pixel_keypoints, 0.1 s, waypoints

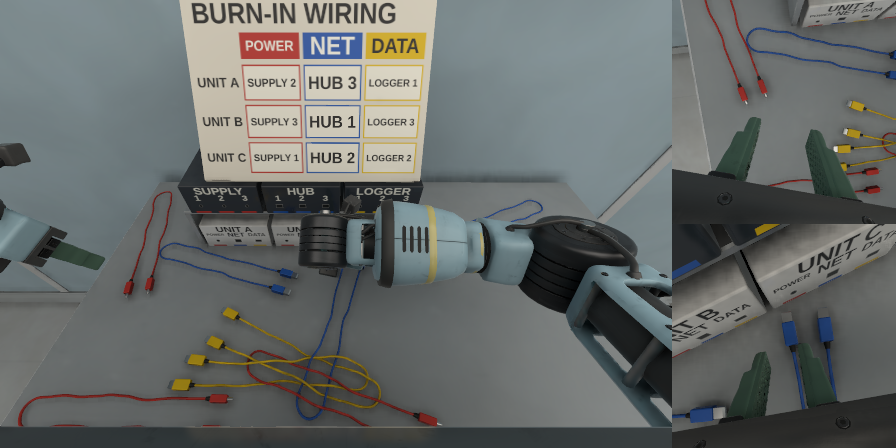R 7 68 598, 11 20 97, 97 18 -15, 28. L -383 48 419, 11 41 90, 94 26 -23, 44. Base. Head 0 48. Camera 546, 0 -67 -74

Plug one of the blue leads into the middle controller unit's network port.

R496537505491543503513550504 B501500500
